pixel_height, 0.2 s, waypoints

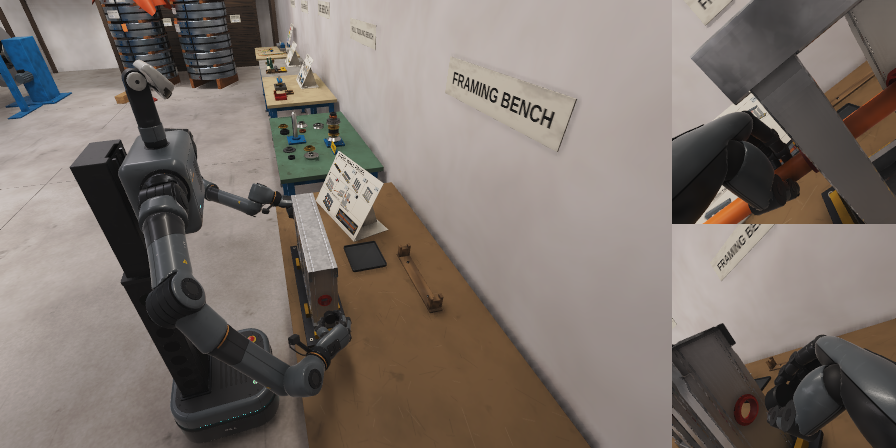R -42 807 670, -20 34 92, 95 -16 26, 24, tips 16 25 123, 25 66 125, 6 66 124, -14 43 56. L -164 826 1227, 37 93 6, -91 37 -18, 18, tips 16 -28 123, 25 -62 125, 6 -63 124, -14 -62 121. Base. Camera 984, -2 57 82, 100 3 0

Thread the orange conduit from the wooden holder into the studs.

R329317177500500500485t504530489i499482494m500485494r500500500 L303218158500500500486t502489497i499507498m500504499r500502499 B500500500
